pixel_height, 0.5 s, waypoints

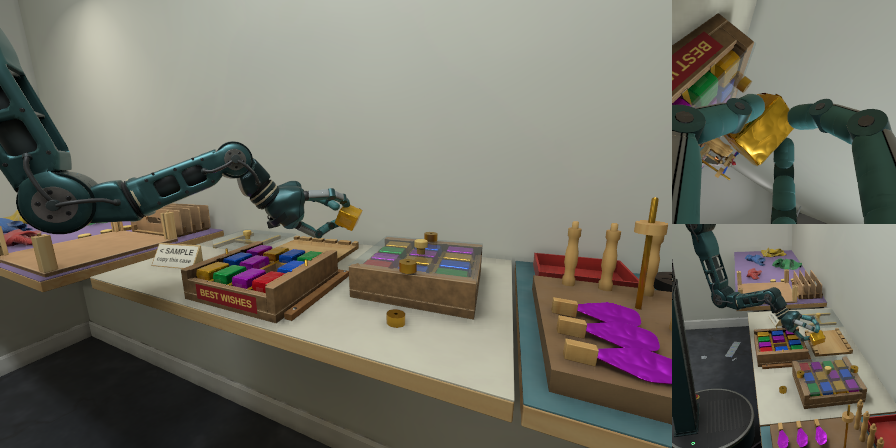R -1 115 687, 87 20 44, 13 -97 19, 28, tips 0 -27 152, 11 6 147, -24 14 152. Base. Camera 261, -1 21 98, 100 4 0

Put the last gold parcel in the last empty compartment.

R322210148435440491485t500511496i500500500m515492494
